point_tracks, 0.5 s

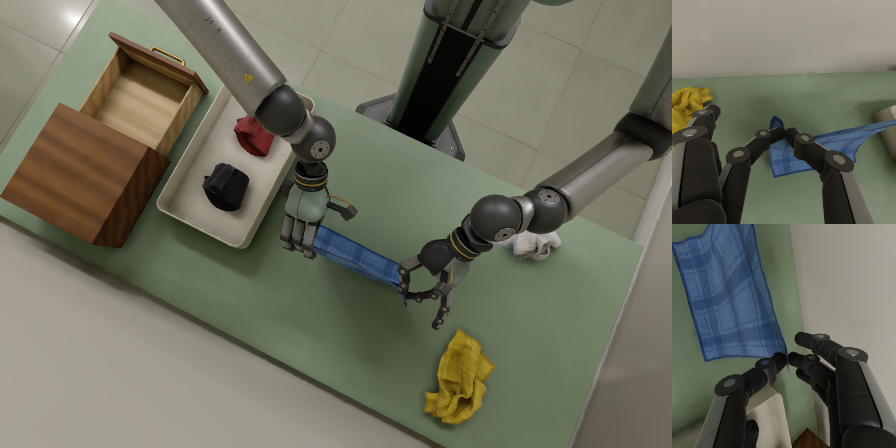R -58 37 767, -9 76 65, -42 56 -71, 0, tips 0 -6 142, 23 21 147, 0 11 144, -23 21 147. L 147 136 749, -47 63 62, -79 -62 2, 0, tips 0 10 145, 23 -78 145, 0 -6 148, -23 -87 142. Base. Camera 1783, 0 -14 -99
0: (309.1, 193.6, 0.689)
1: (309.0, 238.0, 0.774)
2: (304.4, 243.7, 0.760)
3: (0.000, -0.006, 0.142)
4: (0.023, 0.021, 0.147)
5: (0.000, 0.011, 0.144)
6: (-0.023, 0.021, 0.147)
10: (447.8, 256.8, 0.675)
11: (404.4, 287.6, 0.750)
12: (412.2, 293.8, 0.749)
13: (0.000, 0.010, 0.145)
14: (0.023, -0.078, 0.145)
15: (0.000, -0.006, 0.148)
16: (-0.023, -0.087, 0.142)
base: (0.000, 0.000, 0.000)

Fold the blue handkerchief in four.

0: (305.2, 202.7, 0.698)
1: (305.6, 245.6, 0.783)
2: (301.0, 251.4, 0.768)
3: (0.000, 0.004, 0.138)
4: (0.023, 0.022, 0.147)
5: (0.000, -0.004, 0.137)
10: (442.5, 265.5, 0.682)
11: (400.0, 295.2, 0.757)
12: (407.8, 301.4, 0.756)
13: (0.000, -0.018, 0.128)
15: (0.000, 0.036, 0.116)
16: (-0.023, -0.089, 0.139)
